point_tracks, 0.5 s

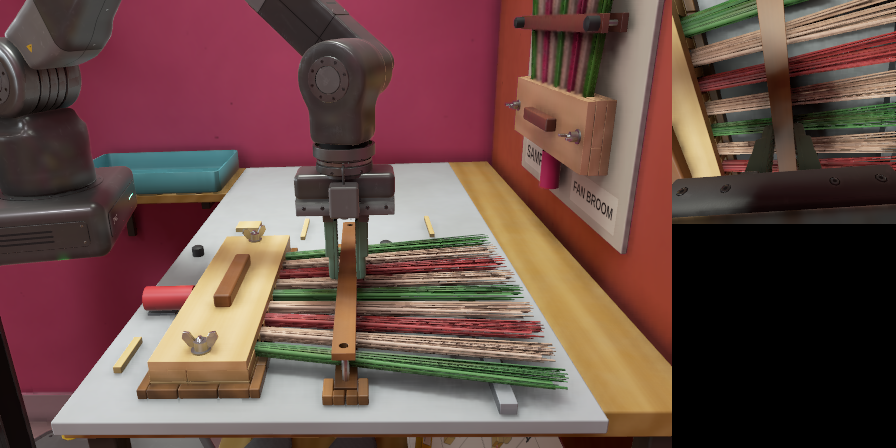R 14 52 673, 4 94 34, 100 -2 -6, 21. Base. Camera 349, -4 -94 -34
0: (343.5, 169.2, 0.632)
1: (329.7, 266.0, 0.674)
2: (363.5, 265.6, 0.672)
base: (0.000, 0.000, 0.000)

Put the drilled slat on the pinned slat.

0: (344.1, 175.6, 0.634)
1: (338.8, 271.7, 0.676)
2: (355.3, 271.5, 0.675)
